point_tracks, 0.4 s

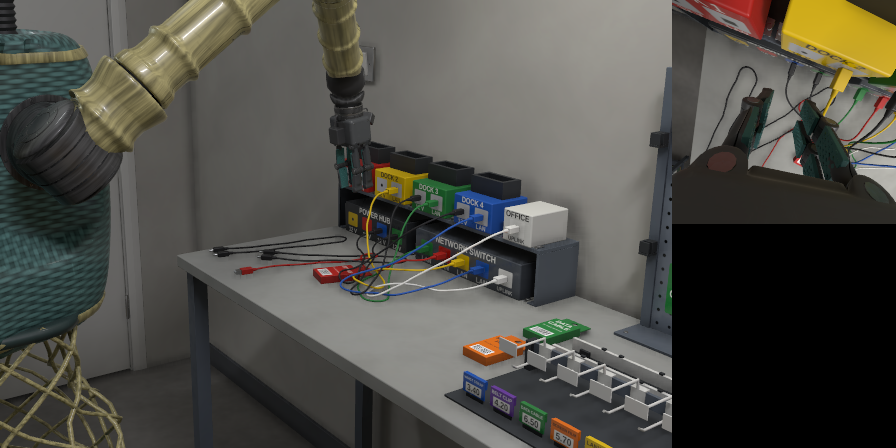R 43 -99 1990, 10 93 34, 60 22 -77, 38. Base. Camera 1413, 0 -96 -27
0: (349.4, 126.9, 1.949)
1: (346.4, 176.5, 2.013)
2: (362.3, 181.2, 1.968)
base: (0.000, 0.000, 0.000)

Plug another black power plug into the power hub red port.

0: (332.5, 129.9, 1.927)
1: (320.9, 180.4, 1.986)
2: (349.5, 183.5, 1.958)
